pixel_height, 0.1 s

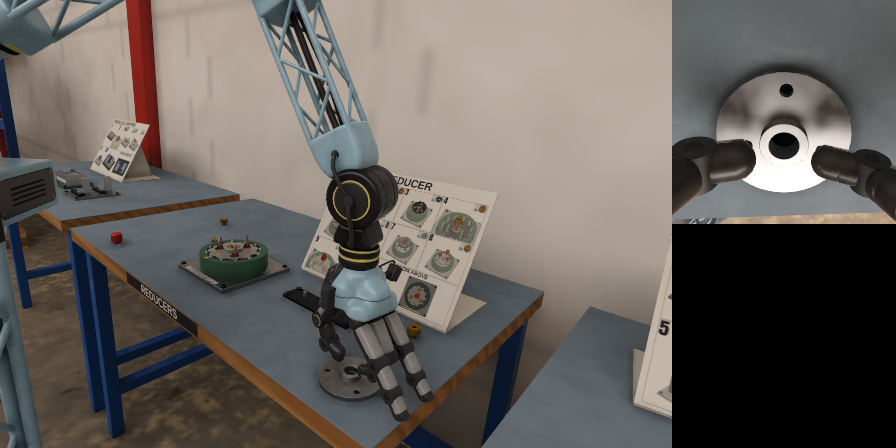R 45 405 569, 0 100 0, 67 0 -75, 36, tips 0 -31 158, 30 121 161, 0 28 160, -30 125 157. Camera 432, 2 29 96, 100 -5 0

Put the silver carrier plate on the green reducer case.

R350368020500500500501t500499500i500503497m500500501r500499501
